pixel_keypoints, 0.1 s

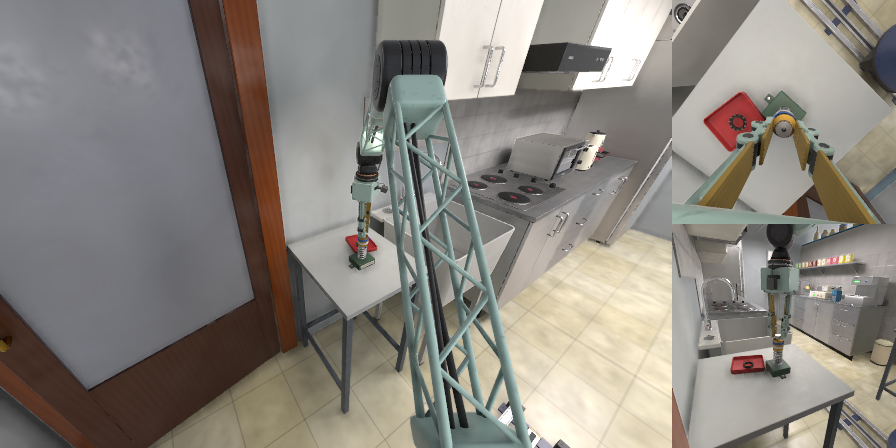R 122 26 1135, 0 86 51, -39 47 -79, 37. Camera 780, 0 -86 -51

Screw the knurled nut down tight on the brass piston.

R528471500526503502526512498
